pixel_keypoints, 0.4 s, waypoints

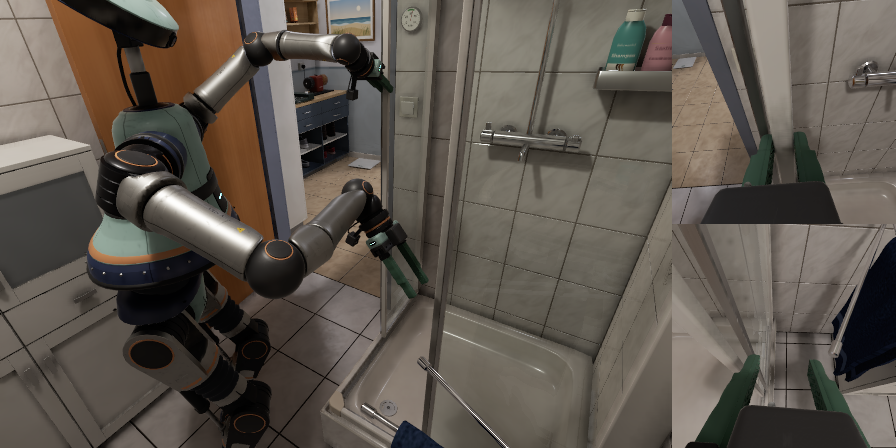R 170 129 746, 55 84 2, -62 42 -67, 46. L 145 -399 1038, 52 8 85, 82 22 -53, 18. Camera 1408, -6 -88 -48

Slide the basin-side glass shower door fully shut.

R542465553583517542570538542 L530269500551297504545296495
